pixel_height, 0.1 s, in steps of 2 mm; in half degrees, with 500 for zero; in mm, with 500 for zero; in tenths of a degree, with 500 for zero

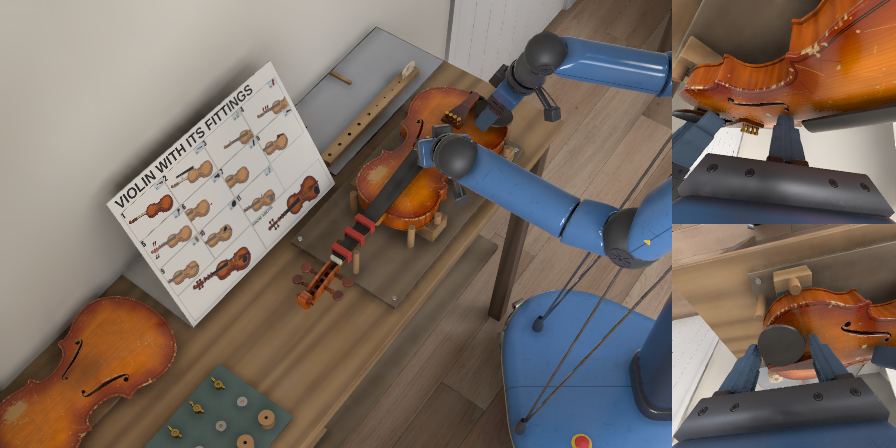R 286 1423 1257, -29 93 21, -60 0 -80, 67. L 164 1421 1172, -11 70 71, -99 0 -15, 0. Base. Camera 2378, -2 82 57, 100 2 0

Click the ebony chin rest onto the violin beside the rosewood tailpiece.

R491111477500500500505 L433147474498500499500 B500500500
